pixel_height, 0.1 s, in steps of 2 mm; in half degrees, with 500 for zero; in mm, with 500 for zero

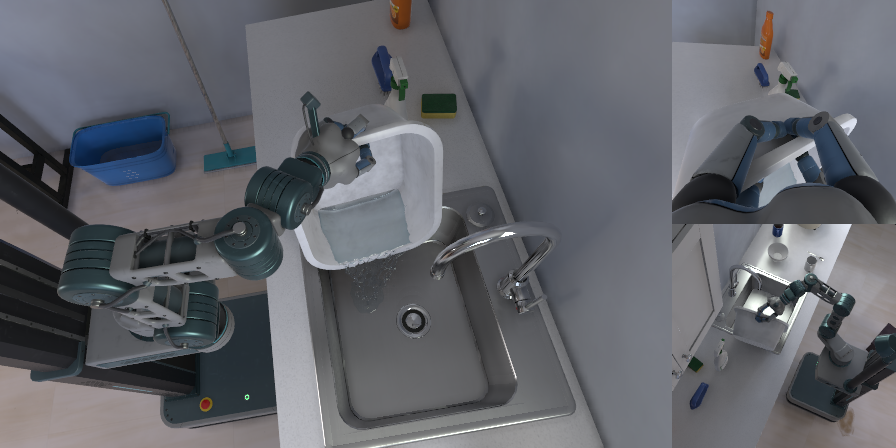R -24 605 474, 37 51 77, 71 38 -59, 4, tips 0 -5 156, 12 0 156, 0 17 156, -16 0 157. Camera 1845, -8 90 44, 100 9 0

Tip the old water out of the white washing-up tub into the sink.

R363145620508503501496t498522484i474502482m495462470r539501468
